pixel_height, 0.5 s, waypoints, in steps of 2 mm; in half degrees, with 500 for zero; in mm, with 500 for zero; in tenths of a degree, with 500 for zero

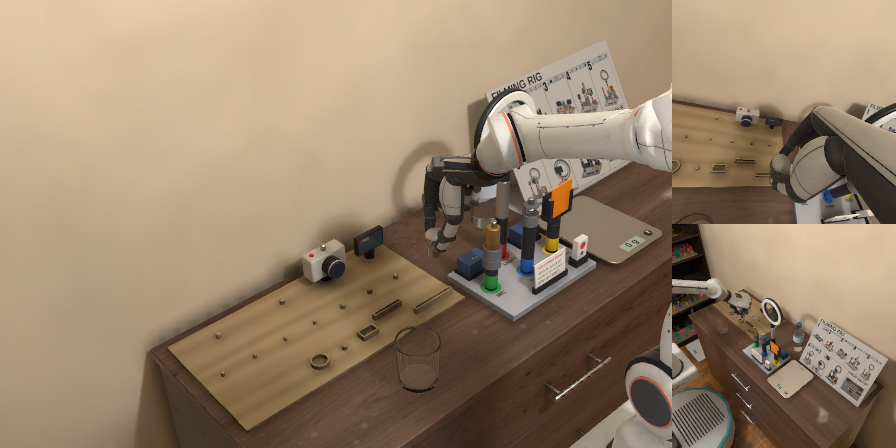R 121 856 1234, -21 98 -5, -27 -1 96, 16, tips 21 40 176, 21 91 178, 9 63 89, -14 60 80, -31 60 72. Base. Camera 1862, -4 55 83, 100 7 0

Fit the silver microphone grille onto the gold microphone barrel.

R487192526499561498485t502520494i503479494m500500501r500500500l501500500
